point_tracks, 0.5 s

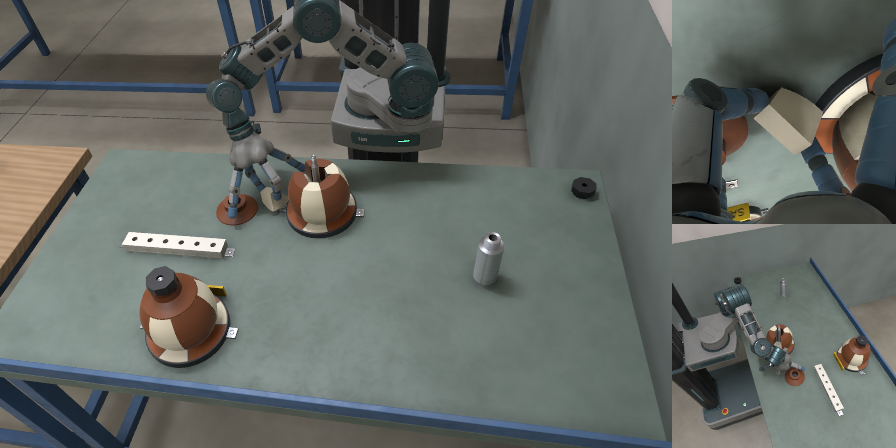R -168 -81 1306, 33 81 49, 59 23 -78, 48, tips 0 -33 157, 111 0 148, 0 34 157, -111 0 148. Base. Camera 1785, -9 -66 -74
0: (248.6, 148.9, 1.248)
1: (262.0, 188.4, 1.332)
2: (275.1, 193.1, 1.280)
3: (0.000, -0.033, 0.157)
4: (0.111, 0.000, 0.148)
5: (0.000, 0.034, 0.157)
6: (-0.111, 0.000, 0.148)
base: (0.000, 0.000, 0.000)

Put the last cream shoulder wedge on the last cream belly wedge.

0: (238.4, 140.0, 1.207)
1: (252.1, 181.1, 1.289)
2: (263.9, 184.9, 1.252)
3: (0.000, -0.027, 0.155)
4: (0.102, 0.000, 0.154)
5: (0.000, 0.022, 0.153)
6: (-0.101, 0.000, 0.154)
